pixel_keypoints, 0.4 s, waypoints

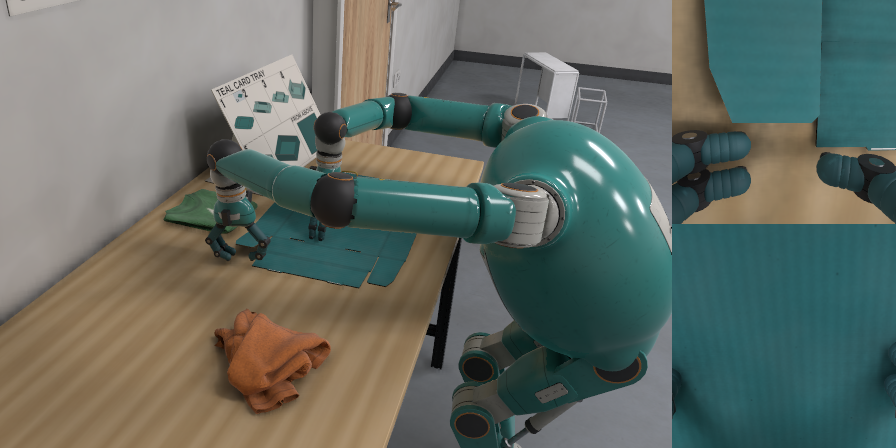R -22 -10 1526, -4 87 48, -31 45 -84, 126, tips 0 -76 145, 12 74 146, -12 74 147. L -204 75 1362, 7 89 46, 95 8 -31, 37, tips 0 27 129, 12 -27 130, -12 -27 131. Base. Camera 1548, 3 -87 -48

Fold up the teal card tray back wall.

R491431503500478503480519504t500504501i500500501m500502499 L400479509421554508395550509t500500500i500500500m500500500 B500500500
